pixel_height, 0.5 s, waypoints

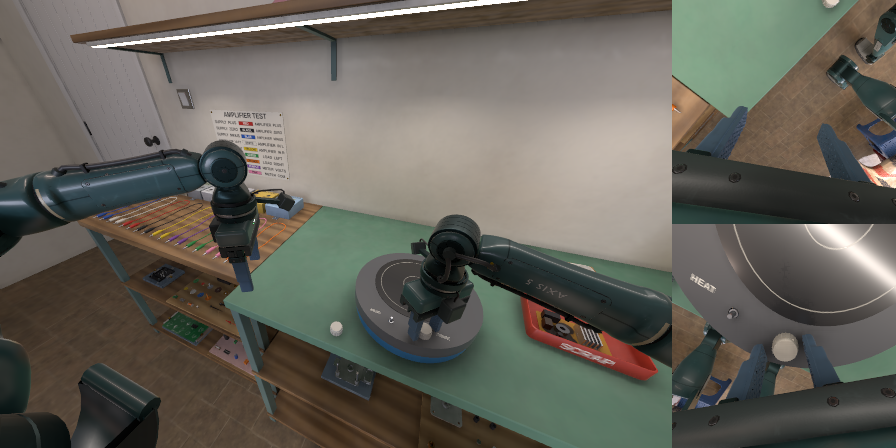R 172 397 270, -1 100 0, 93 0 36, 42. L -169 304 337, -1 100 0, 16 0 -99, 80. Base. Camera 480, 0 51 86, 100 0 0

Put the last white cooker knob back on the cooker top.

R390309110 L250268176 B500500500
